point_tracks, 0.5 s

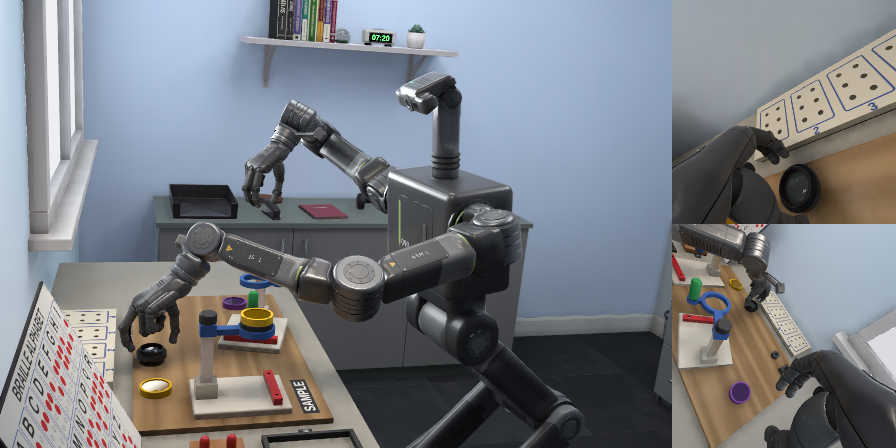R -170 -56 1796, -8 96 25, -71 13 -69, 40, tips 15 19 124, 24 74 125, 6 74 125, -10 40 66, -21 39 60. L -358 226 1459, -7 97 25, 87 -6 50, 68, tips 15 -5 125, 24 -88 125, 6 -89 125, -10 -40 66, -21 -39 59. Base. Camera 669, 7 -97 -25
0: (266.8, 149.9, 1.766)
1: (273.7, 198.2, 1.817)
2: (254.2, 200.8, 1.775)
3: (0.015, 0.019, 0.124)
4: (0.024, 0.074, 0.125)
5: (0.006, 0.074, 0.125)
6: (-0.010, 0.040, 0.066)
7: (-0.021, 0.039, 0.060)
10: (151.7, 280.9, 1.429)
11: (173.1, 336.1, 1.480)
12: (128.3, 342.5, 1.437)
13: (0.015, -0.005, 0.125)
14: (0.024, -0.088, 0.125)
15: (0.006, -0.089, 0.125)
16: (-0.010, -0.040, 0.066)
17: (-0.021, -0.039, 0.059)
base: (0.000, 0.000, 0.000)

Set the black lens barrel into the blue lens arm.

6: (-0.010, 0.041, 0.066)
10: (151.5, 290.2, 1.434)
11: (172.8, 344.8, 1.486)
12: (127.5, 351.5, 1.441)
13: (0.015, -0.004, 0.125)
14: (0.024, -0.089, 0.125)
15: (0.006, -0.088, 0.125)
17: (-0.021, -0.039, 0.060)
